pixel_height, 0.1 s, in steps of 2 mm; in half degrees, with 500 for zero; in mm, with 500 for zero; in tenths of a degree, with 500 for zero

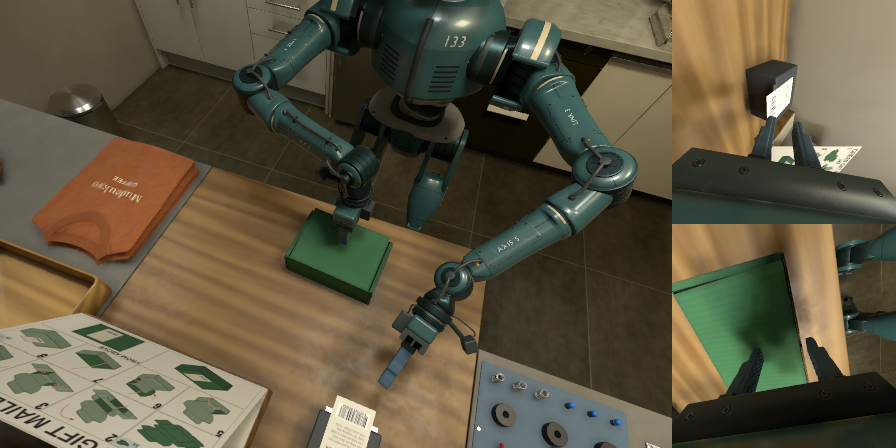R 68 697 442, 0 100 -1, 41 1 91, 60. L 126 660 108, -57 42 -71, -27 -91 -32, 24. Base. Camera 1594, 4 84 54, 100 -5 0

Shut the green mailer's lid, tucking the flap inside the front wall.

R349228445515500493499 L386377467 B500500500
